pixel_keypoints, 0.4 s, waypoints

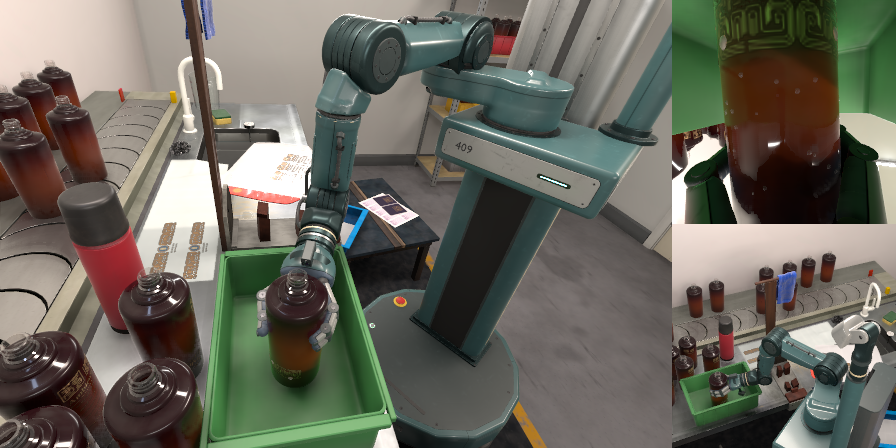R -57 140 448, -19 78 -60, 98 16 -11, 55, tips 0 -37 121, 10 34 123, -10 32 122. Camera 492, 8 -81 -58

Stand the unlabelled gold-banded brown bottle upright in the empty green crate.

R477546504426652506487670505t500496500i500505500m500505500
